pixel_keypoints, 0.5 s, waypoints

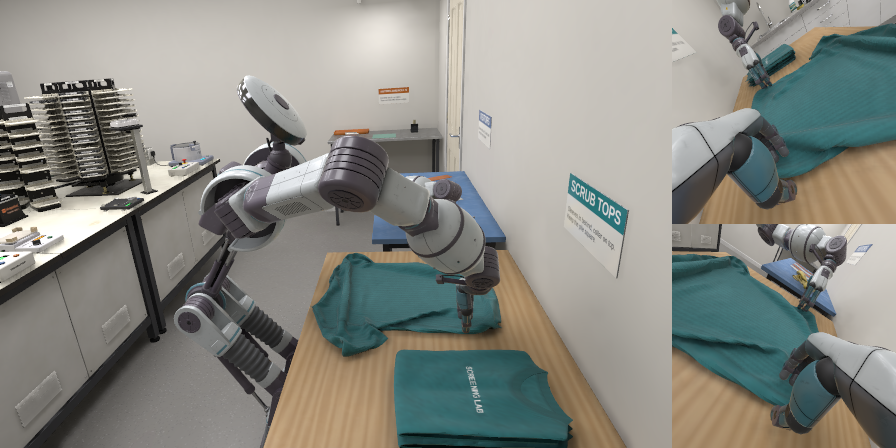R 368 273 1261, 5 94 34, 20 -35 92, 46, tips 21 25 153, 30 91 155, 6 91 155. L 415 124 1646, 7 93 35, 2 -35 94, 42, tips 21 -26 153, 30 -89 155, 6 -89 154. Base. Camera 763, -7 -94 -35

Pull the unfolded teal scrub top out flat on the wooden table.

R629598508628663505626642511t500500501i500500500m500500499 L610514505608554501611562508t500500500i500500499m500500500 B499500500
